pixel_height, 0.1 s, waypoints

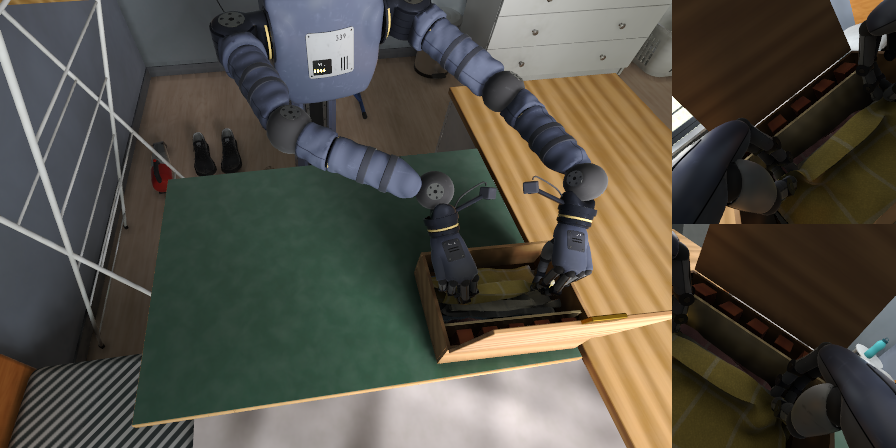R 259 720 341, 19 97 -18, 19 -22 -96, 0, tips 17 44 122, 23 56 125, 5 54 123, -10 43 56, -22 42 51. L 424 721 359, -17 97 -19, 12 22 97, 0, tips 16 -41 123, 24 -55 125, 6 -55 124, -10 -43 56, -22 -41 51. Base. Camera 799, 0 82 58, 100 0 0

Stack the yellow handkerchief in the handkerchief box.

R461292077499500499500t501513494i499493497m500495498r500499500l501499500 L538285076498499500500t501486494i499507497m499507497r499500500l500500500 B500500500
